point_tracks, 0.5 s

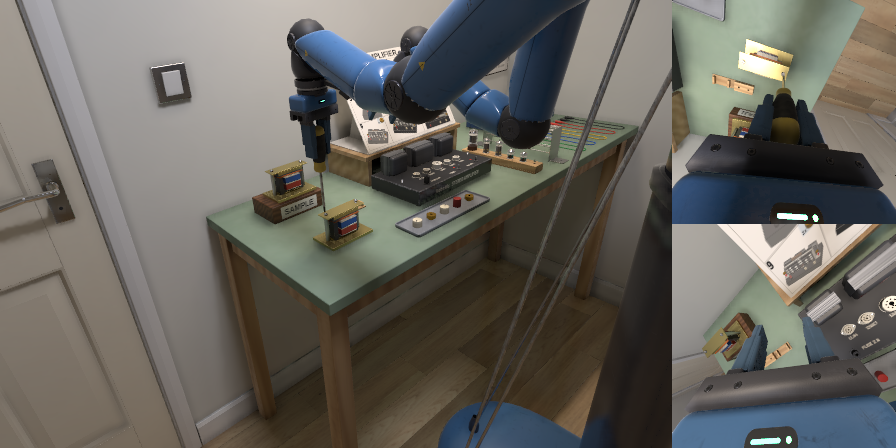R 125 -295 1186, -28 55 79, 96 10 27, 50. L -39 -162 953, 7 88 47, -69 38 -61, 30. Base. Camera 538, -7 -88 -47
0: (398.3, 78.7, 1.092)
1: (368.8, 112.4, 1.177)
2: (392.8, 116.7, 1.196)
10: (311.7, 92.9, 0.897)
11: (308.7, 152.2, 0.938)
12: (325.1, 145.8, 0.968)
base: (0.000, 0.000, 0.000)

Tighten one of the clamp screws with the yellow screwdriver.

10: (312.8, 92.9, 0.895)
11: (319.4, 150.3, 0.943)
12: (316.8, 147.7, 0.960)
